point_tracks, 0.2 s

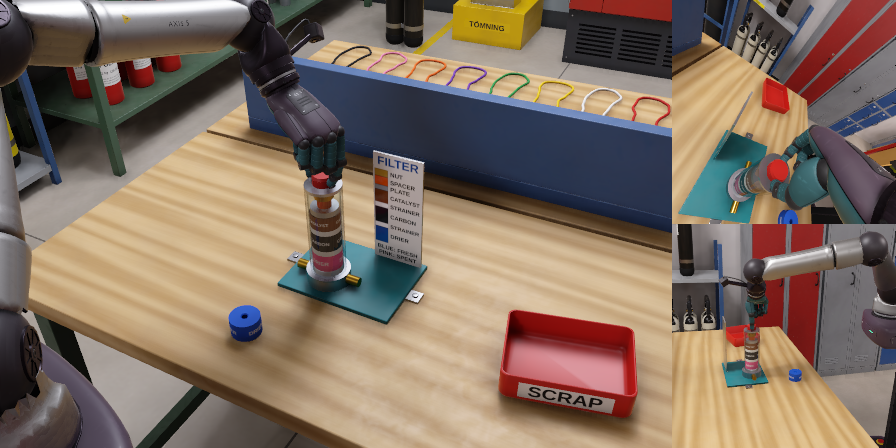R -22 -73 1051, 4 81 59, 73 38 -57, 14, tips 15 26 124, 15 67 126, 6 43 71, -10 40 63, -21 39 56. Base. Camera 762, -5 -81 -59
0: (316.0, 98.9, 0.980)
1: (311.9, 169.2, 1.060)
2: (328.8, 177.3, 1.041)
3: (0.015, 0.026, 0.124)
4: (0.015, 0.067, 0.126)
5: (0.006, 0.043, 0.071)
6: (-0.010, 0.040, 0.063)
7: (-0.021, 0.039, 0.056)
base: (0.000, 0.000, 0.000)

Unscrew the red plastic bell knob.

0: (315.9, 99.1, 0.979)
1: (313.7, 173.7, 1.050)
2: (327.5, 173.5, 1.049)
3: (0.016, 0.040, 0.121)
4: (0.017, 0.052, 0.122)
5: (0.006, 0.043, 0.068)
6: (-0.010, 0.041, 0.060)
7: (-0.020, 0.039, 0.055)
